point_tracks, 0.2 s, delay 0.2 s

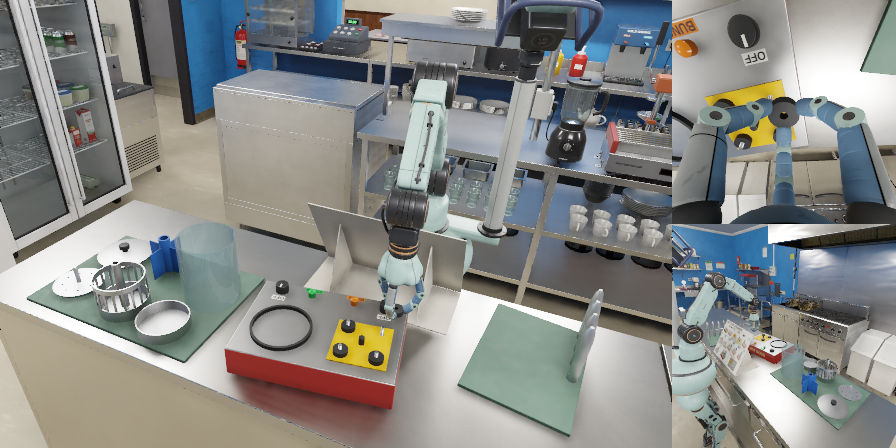R 134 186 1049, -2 86 51, 55 44 -71, 27, tips 0 -22 146, 19 11 146, -18 10 146. Base. Camera 852, 3 -86 -50
0: (400.2, 262.6, 0.988)
1: (388.6, 301.0, 1.066)
2: (402.0, 312.8, 1.033)
3: (0.000, -0.022, 0.146)
4: (0.019, 0.011, 0.146)
5: (-0.018, 0.010, 0.146)
base: (0.000, 0.000, 0.000)

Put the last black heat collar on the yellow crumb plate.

0: (389.0, 259.9, 0.981)
1: (379.7, 300.9, 1.052)
2: (388.8, 308.9, 1.030)
3: (0.000, -0.012, 0.143)
4: (0.009, 0.004, 0.141)
5: (-0.007, 0.002, 0.141)
